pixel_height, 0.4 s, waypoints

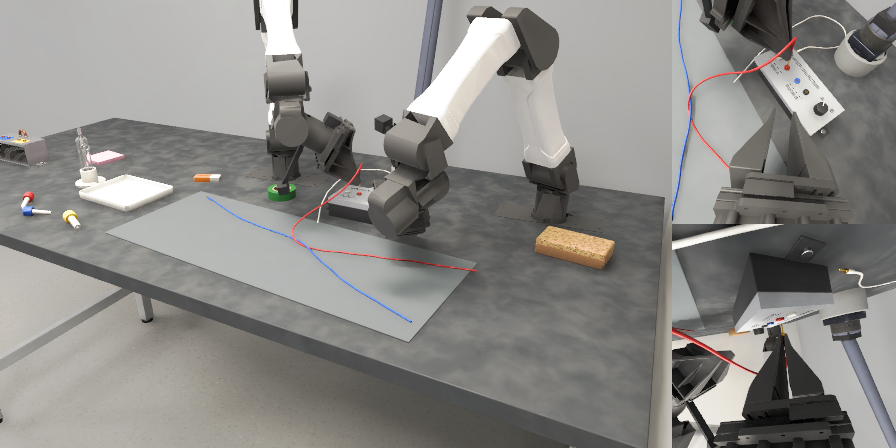R 27 374 1014, 85 52 9, -10 -2 99, 4. L 73 363 913, -27 61 74, 95 3 32, 22. Camera 445, -1 42 91, 100 2 0

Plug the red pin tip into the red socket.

R353182066499498500496 L381192082500500500500
